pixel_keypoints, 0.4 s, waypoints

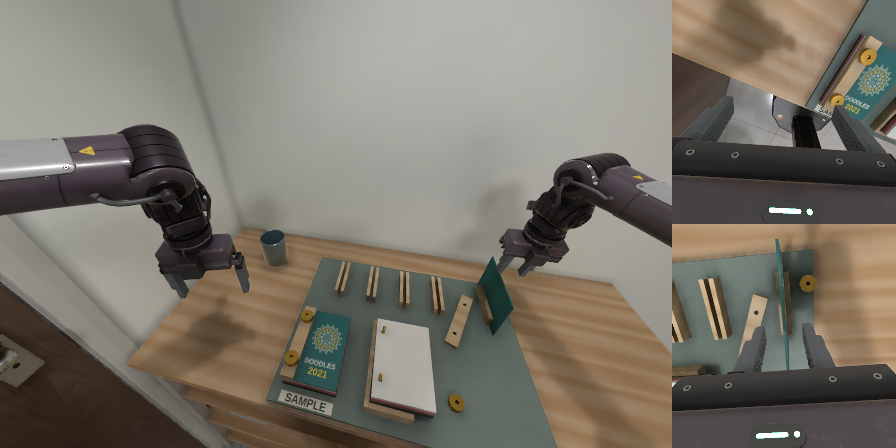R 450 116 622, 3 70 71, 97 14 -18, 40. L -244 129 488, 0 80 60, 99 -6 9, 110. Base. Camera 659, 0 -80 -60

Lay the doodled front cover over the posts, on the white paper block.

R683548588649584575673590577 L358527502 B500500500
